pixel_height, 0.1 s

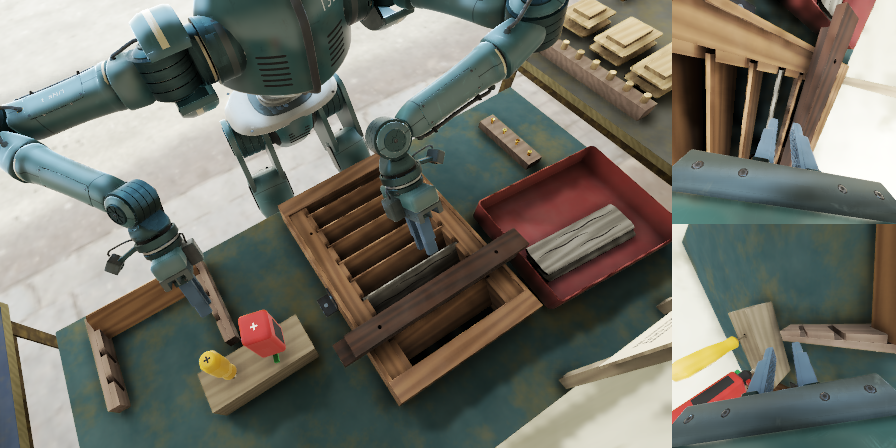R -288 644 212, 32 79 -53, -40 62 68, 24. L 110 637 310, 32 79 -53, 41 -62 -67, 19. Base. Camera 743, -7 87 49, 100 8 0

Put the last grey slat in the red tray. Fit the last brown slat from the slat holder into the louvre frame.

R174298100500500500500 L409253087500500500500 B500500500
